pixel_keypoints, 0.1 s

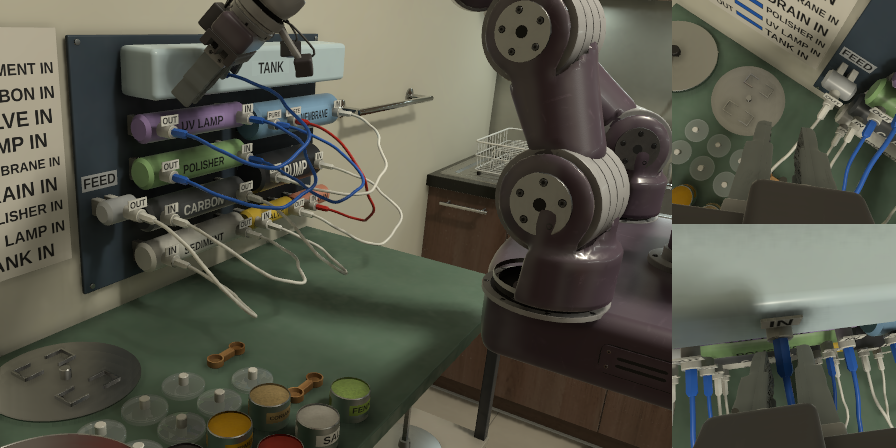R -181 -263 1084, -50 52 69, 54 -44 72, 21. L -195 -175 865, -69 65 31, 13 -32 94, 21. Base. Camera 1398, 6 -95 -32

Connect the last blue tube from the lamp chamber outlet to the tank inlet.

R445162485406249487423241487 L422203485367301487357308486 B500500500
